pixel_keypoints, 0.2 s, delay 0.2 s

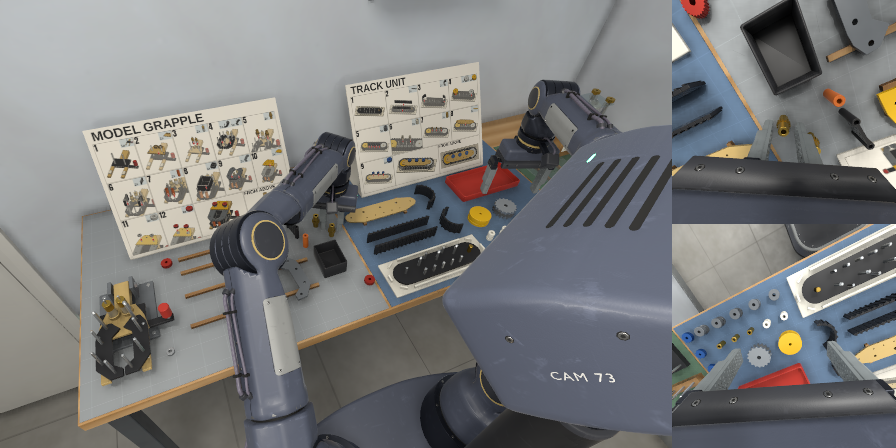R 405 -86 902, -4 68 73, -100 1 -7, 110. L -11 2 964, -4 68 73, -99 -12 6, 28. Base. Camera 749, 4 -68 -73

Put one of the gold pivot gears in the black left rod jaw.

R693380500 L496446501490499499498500501 B500500500
